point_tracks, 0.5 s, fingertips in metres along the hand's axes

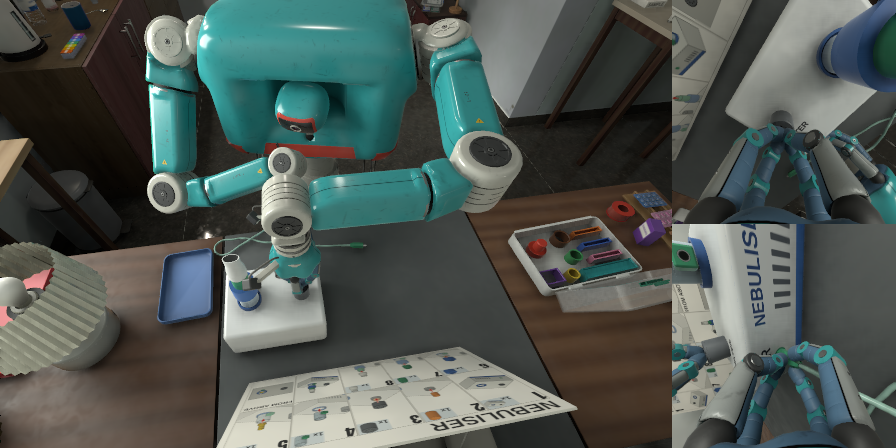R -83 83 741, 9 99 6, 65 -11 75, 6, tips 0 -3 121, 15 0 121, 0 16 122, -8 0 123. L -69 108 633, 0 62 79, -100 2 -1, 0, tips 0 4 122, 6 0 122, 0 -4 123, -6 0 123. Base. Camera 696, 0 -61 -80
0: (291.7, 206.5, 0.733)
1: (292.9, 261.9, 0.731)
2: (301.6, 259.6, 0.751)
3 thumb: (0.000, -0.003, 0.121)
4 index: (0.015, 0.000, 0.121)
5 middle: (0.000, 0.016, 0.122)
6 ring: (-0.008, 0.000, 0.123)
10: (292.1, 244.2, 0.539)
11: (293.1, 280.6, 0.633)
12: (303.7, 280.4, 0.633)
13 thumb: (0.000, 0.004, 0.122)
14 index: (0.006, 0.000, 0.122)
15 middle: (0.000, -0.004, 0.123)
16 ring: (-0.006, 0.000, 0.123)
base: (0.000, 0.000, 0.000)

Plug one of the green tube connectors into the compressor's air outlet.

0: (291.2, 207.2, 0.733)
1: (287.5, 264.0, 0.720)
2: (305.8, 259.1, 0.761)
3 thumb: (0.000, -0.019, 0.122)
4 index: (0.028, 0.000, 0.122)
5 middle: (0.000, 0.031, 0.123)
6 ring: (-0.021, 0.000, 0.123)
10: (293.4, 250.3, 0.550)
11: (294.7, 284.9, 0.645)
12: (305.2, 284.6, 0.645)
13 thumb: (0.000, -0.026, 0.095)
14 index: (-0.032, 0.000, 0.080)
15 middle: (0.000, 0.037, 0.078)
16 ring: (0.036, 0.000, 0.079)
